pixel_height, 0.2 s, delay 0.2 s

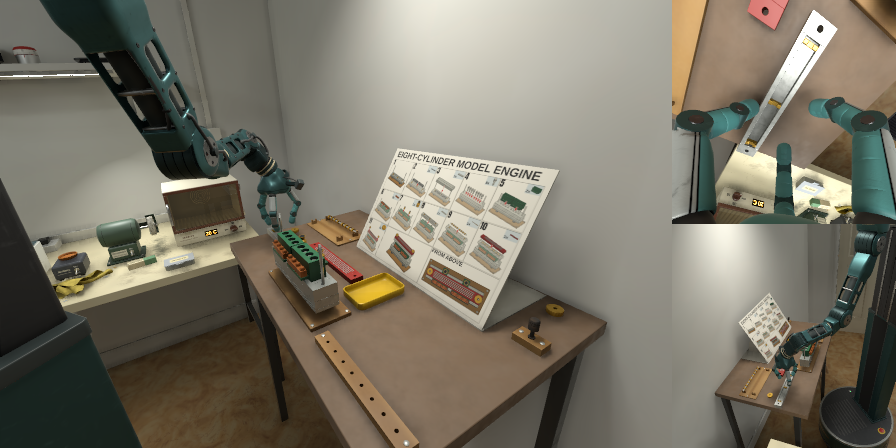R -193 316 852, -1 100 -2, -86 -2 -50, 61, tips 0 -39 152, 33 19 152, -33 19 152. Base. Camera 395, -3 37 93, 100 7 0

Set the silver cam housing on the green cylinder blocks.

R279230047502500499499t500500500i500500500m500500500 B500500500
